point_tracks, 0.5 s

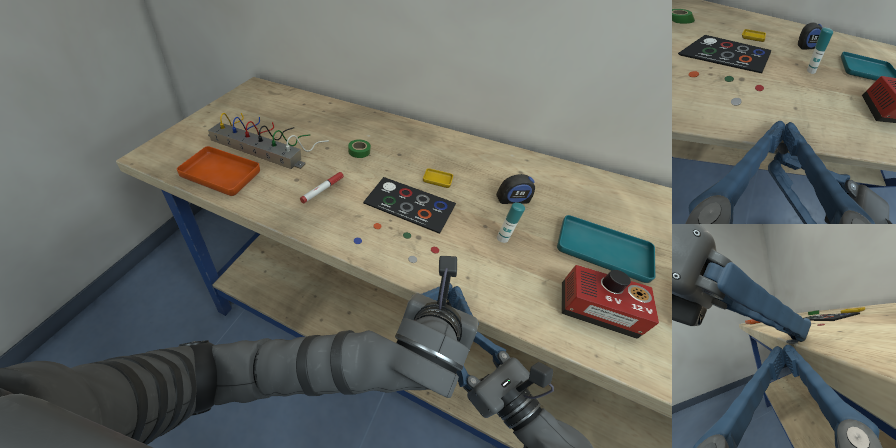R 195 175 657, -54 -67 50, 84 -39 38, 0. L 209 129 650, 41 -12 90, 87 33 -35, 0. Camera 577, 0 -69 -72
0: (489.9, 375.5, 0.597)
1: (436.6, 320.4, 0.653)
2: (444.4, 315.1, 0.661)
10: (440.1, 316.8, 0.542)
11: (454.8, 295.5, 0.647)
12: (444.0, 291.1, 0.654)

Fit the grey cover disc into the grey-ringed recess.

0: (489.7, 375.6, 0.596)
1: (436.5, 320.5, 0.653)
2: (444.3, 315.1, 0.660)
10: (439.5, 319.7, 0.539)
11: (454.4, 298.0, 0.644)
12: (443.5, 293.6, 0.651)
